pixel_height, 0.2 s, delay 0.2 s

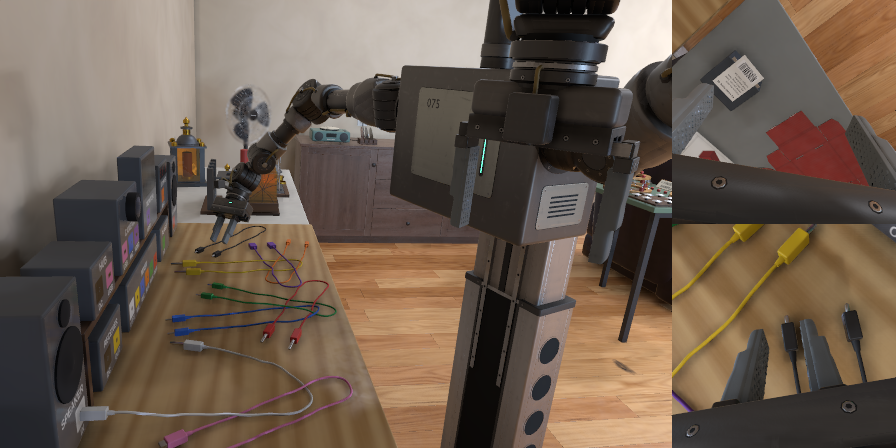R -305 483 1365, -24 74 -62, -93 0 36, 28. L 172 120 412, 0 100 0, 77 0 -64, 110. Base. Camera 534, 2 29 96, 100 -6 0

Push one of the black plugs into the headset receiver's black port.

R218248019500503500500 L523228414 B500500500
